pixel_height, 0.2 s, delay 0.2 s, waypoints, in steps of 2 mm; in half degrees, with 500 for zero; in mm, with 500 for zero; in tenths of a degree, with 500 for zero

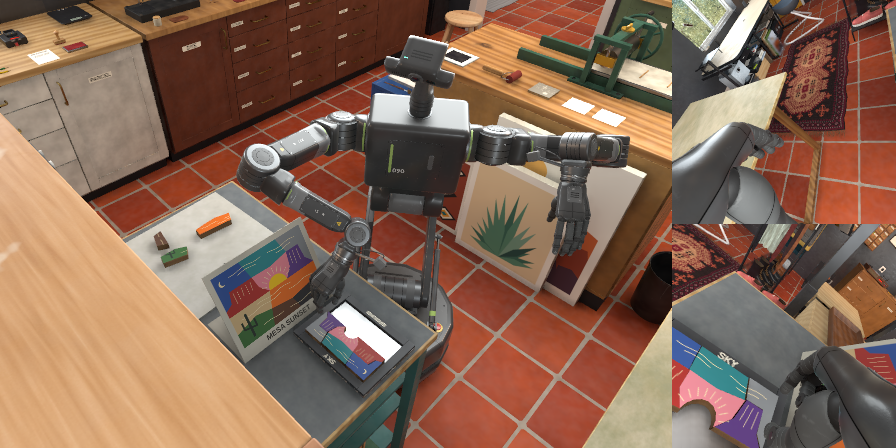R -7 1082 838, -5 100 -5, -71 -7 -70, 22, tips 15 22 125, 15 73 126, 6 44 74, -10 40 66, -22 39 59. L 564 872 908, 0 100 0, 14 -1 99, 96, tips 15 12 123, 21 -106 124, 4 -106 125, -13 -107 122, -28 -104 102. Base. Camera 1913, 1 68 73, 100 -1 0

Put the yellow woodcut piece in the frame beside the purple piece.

R319287448496499503496t500502500i501494499m500500500r500500500l500500500 L553233521500500500500 B500500500
